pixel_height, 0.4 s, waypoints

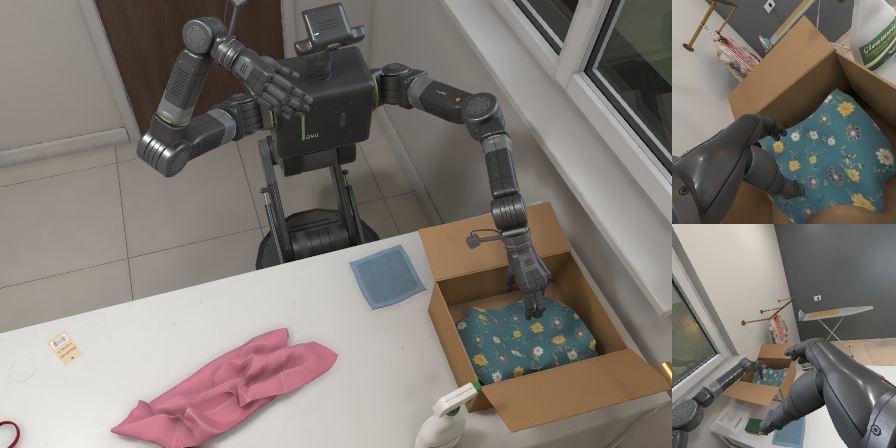R -72 838 991, 83 56 9, 24 -21 -95, 96, tips 15 -12 123, 21 106 124, 4 106 125, -13 107 122, -28 104 102. L 436 1246 729, 12 99 -7, -37 11 92, 78, tips 15 -1 126, 24 -94 126, 6 -94 126, -10 -40 66, -22 -39 60. Camera 1401, 0 80 61, 100 0 0

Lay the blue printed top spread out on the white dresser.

R298087563 L513316080511499502488t500494499i500506500m500507500r500500501l500499500
